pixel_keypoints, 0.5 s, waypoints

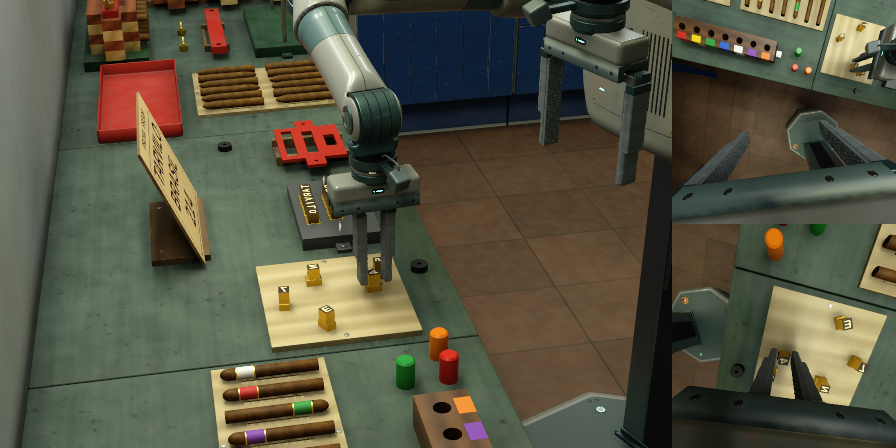R 58 75 1700, 3 88 48, -97 15 -22, 26. L 311 -88 1391, 3 88 48, -51 -40 76, 128. Base. Camera 921, -3 -88 -48

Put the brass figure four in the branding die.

R536470502543573500531576503 L755258500708364500789426500 B500500500
